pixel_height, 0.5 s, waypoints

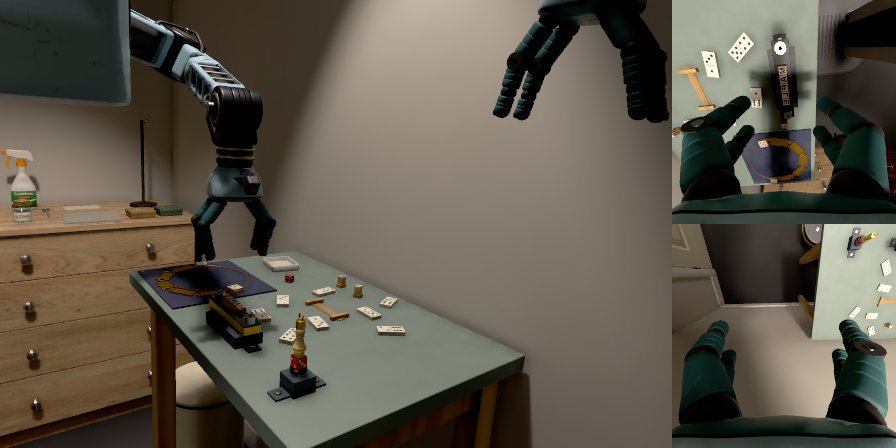R 228 -39 461, 0 100 0, -59 0 81, 112, tips 19 -66 131, 19 66 131, -19 66 131, -19 -66 131. L -156 196 735, 0 100 0, -87 0 -49, 69, tips 19 43 131, 19 -43 131, -19 -43 131, -19 43 131. Base. Camera 343, 1 20 98, 100 -6 0

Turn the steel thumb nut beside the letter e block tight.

done
